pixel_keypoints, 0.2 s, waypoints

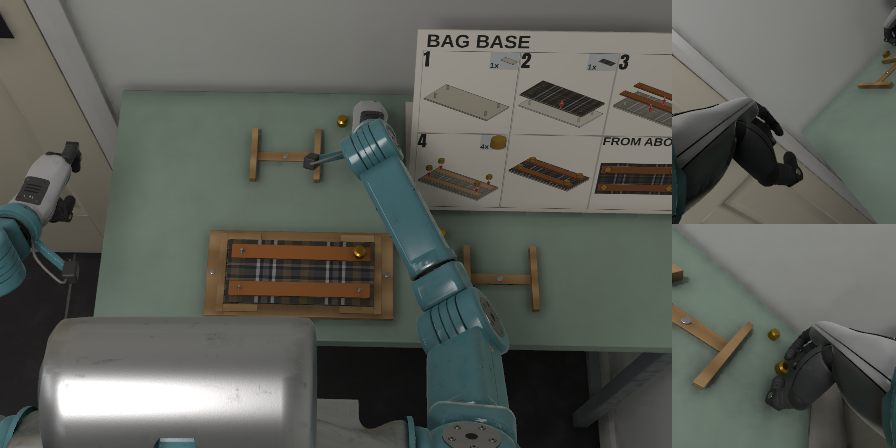R 46 -122 1476, 1 39 92, 11 -92 38, 18, tips 17 24 107, 17 70 108, 7 43 74. L -374 -57 1321, 9 -3 100, -18 98 4, 19, tips 17 -23 106, 17 -70 108, 6 -43 74. Base. Camera 1310, -1 -39 -92

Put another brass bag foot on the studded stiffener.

R530329500527398501529372499t501505500i501495500m500500500 L206436500237461500242417500t500500500i500500499m500500500 B500500500
